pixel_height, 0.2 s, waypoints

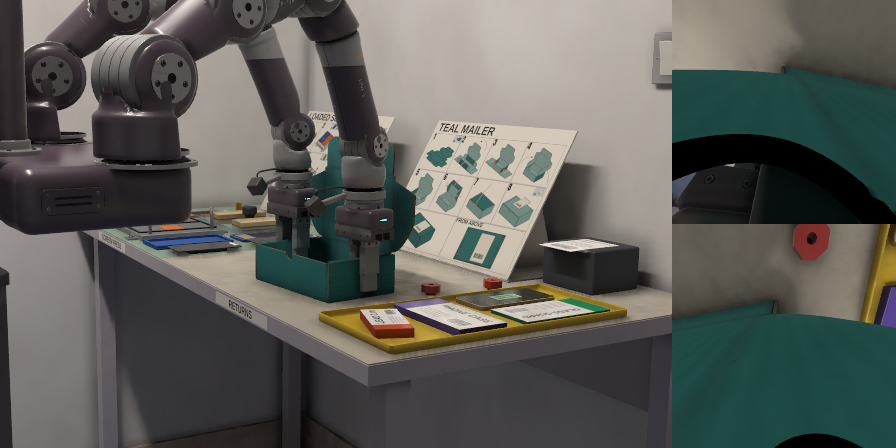R 50 327 1492, 2 100 -1, 59 -2 -80, 13. L -73 314 1648, 0 100 -1, 60 -1 -80, 35. Base. Camera 352, 0 15 99, 100 -1 0

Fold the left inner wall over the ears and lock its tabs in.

R362286018498500500490 L290260028500500501491 B500500500
